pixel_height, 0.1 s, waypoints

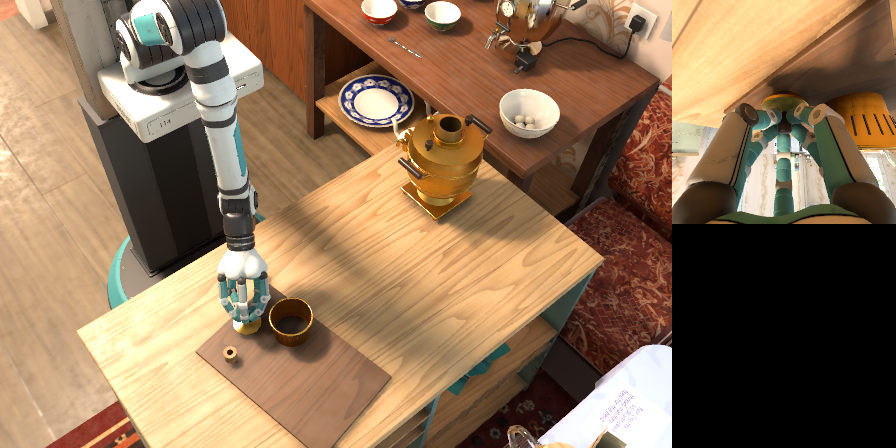R -170 1323 754, 5 77 -64, 63 -52 -57, 18, tips 0 -18 147, 18 -6 147, 10 13 147, -10 13 147, -14 -4 148. Base. Camera 1373, 2 80 60, 100 -2 0

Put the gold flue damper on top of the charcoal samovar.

R245313050500500499482t500511495i484505493m491488492r510487493l512504492 B500500500
